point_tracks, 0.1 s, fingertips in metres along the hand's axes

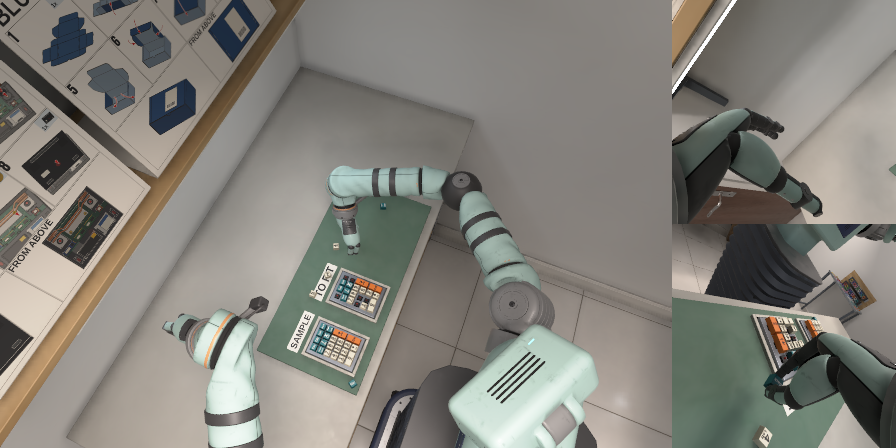R 45 64 1311, 2 47 88, 13 88 -47, 5, tips 13 26 105, 13 51 105, 6 37 58. L -224 195 820, 2 46 89, 92 34 -20, 81, tips 13 10 103, 18 -89 104, 3 -90 105. Base. Camera 2113, -3 -46 -89
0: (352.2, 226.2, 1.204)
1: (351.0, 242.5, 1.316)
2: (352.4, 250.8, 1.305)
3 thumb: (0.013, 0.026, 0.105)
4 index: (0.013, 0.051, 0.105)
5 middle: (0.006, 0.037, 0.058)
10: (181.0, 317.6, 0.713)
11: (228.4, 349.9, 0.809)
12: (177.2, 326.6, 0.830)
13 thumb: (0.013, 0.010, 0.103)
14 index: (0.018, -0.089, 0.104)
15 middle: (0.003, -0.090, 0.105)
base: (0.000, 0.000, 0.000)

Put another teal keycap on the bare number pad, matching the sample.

0: (350.0, 235.0, 1.193)
1: (348.1, 251.6, 1.304)
2: (351.6, 257.7, 1.295)
3 thumb: (0.014, 0.030, 0.104)
4 index: (0.014, 0.048, 0.105)
5 middle: (0.006, 0.037, 0.059)
10: (181.4, 317.8, 0.713)
11: (228.7, 350.0, 0.809)
12: (177.5, 326.7, 0.829)
